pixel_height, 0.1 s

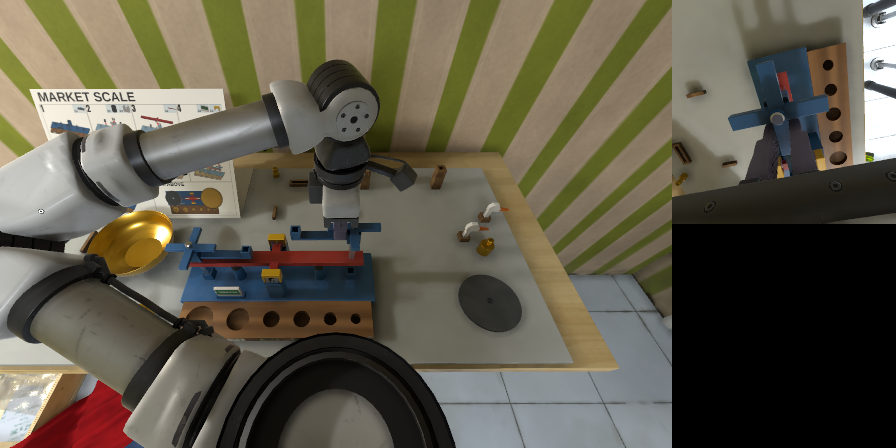R 7 384 290, 0 100 0, 1 0 -100, 14. Base. Head 0 52. Camera 585, 0 79 61, 100 0 0

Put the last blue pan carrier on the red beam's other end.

R339228200500500500486 B500500500 E500500
